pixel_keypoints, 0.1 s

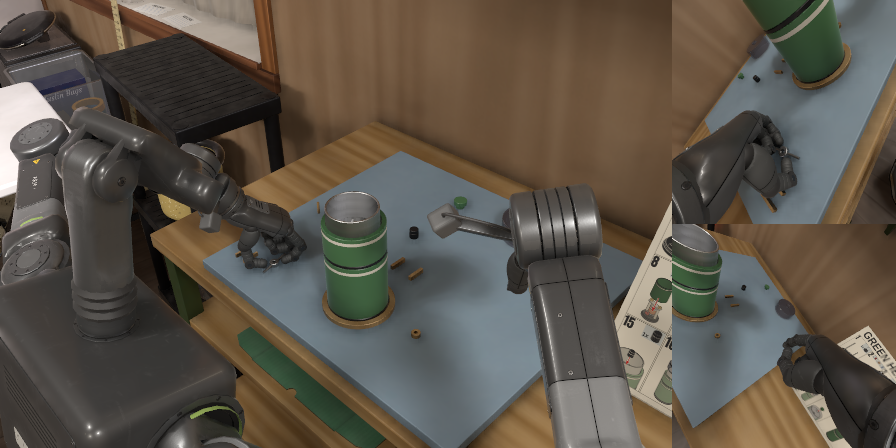R 223 98 798, 5 81 58, 34 -57 75, 0, tips 33 78 95, 29 110 122, 5 40 64, -10 38 59, -22 37 54. L -104 71 1159, 6 81 59, -98 17 -13, 12, tips 17 -28 106, 17 -65 107, 6 -43 74, -10 -40 66, -21 -39 60. Base. Camera 745, -6 -81 -59

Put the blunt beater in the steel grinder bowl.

R701500500t500500500i500500500m500500500r500499500l500500500 L430475500430563501447560500t500497500i500502501m500500500r500500500l499500500 B500500500
